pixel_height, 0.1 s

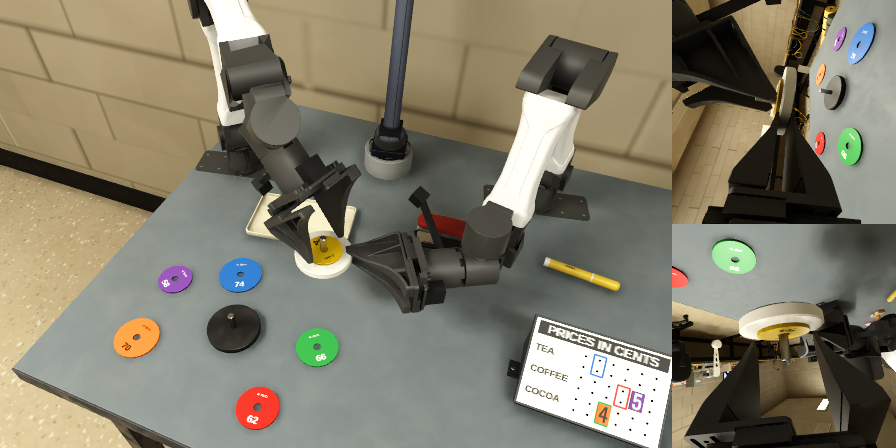R -23 550 485, 54 69 -48, 66 1 75, 62. L 23 574 488, -99 1 -11, 1 100 1, 12. Camera 711, 0 72 69, 100 1 0

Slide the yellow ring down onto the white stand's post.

R323241168499501500501 L353252137500500500490
